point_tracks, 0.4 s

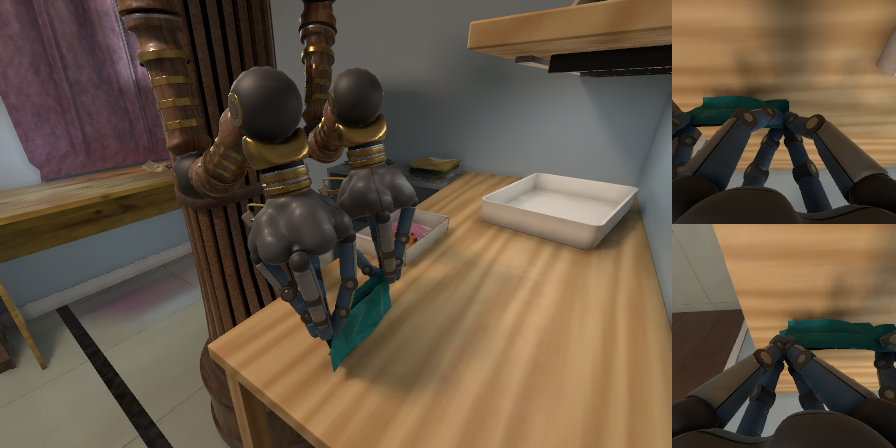R -18 131 422, 22 95 24, 98 -22 -2, 4, tips 0 -10 184, 9 0 183, -3 13 182, -9 1 183. L 88 79 531, 21 95 24, -4 -24 97, 1, tips 0 10 181, 15 0 179, 0 -11 181, -9 0 183. Base. Camera 1178, -4 -92 -40
0: (300.3, 237.0, 0.393)
1: (313.4, 321.1, 0.422)
2: (330.3, 317.3, 0.421)
3: (0.000, -0.010, 0.184)
4: (0.009, 0.000, 0.183)
5: (-0.003, 0.013, 0.182)
6: (-0.009, 0.001, 0.183)
10: (373.8, 201.4, 0.502)
11: (385.1, 266.5, 0.541)
12: (387.4, 271.1, 0.521)
13: (0.000, 0.010, 0.181)
14: (0.015, 0.000, 0.179)
15: (0.000, -0.011, 0.181)
16: (-0.009, 0.000, 0.183)
base: (0.000, 0.000, 0.000)

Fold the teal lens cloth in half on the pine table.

0: (291.7, 240.4, 0.403)
1: (305.4, 321.9, 0.432)
2: (319.4, 318.9, 0.432)
3: (0.000, 0.013, 0.172)
4: (-0.018, 0.000, 0.169)
5: (0.000, -0.013, 0.166)
6: (0.019, 0.000, 0.168)
10: (367.8, 210.8, 0.512)
11: (374.3, 272.7, 0.558)
12: (376.2, 277.9, 0.539)
13: (0.000, -0.008, 0.171)
14: (-0.004, 0.000, 0.168)
15: (0.000, 0.012, 0.167)
16: (0.018, 0.000, 0.168)
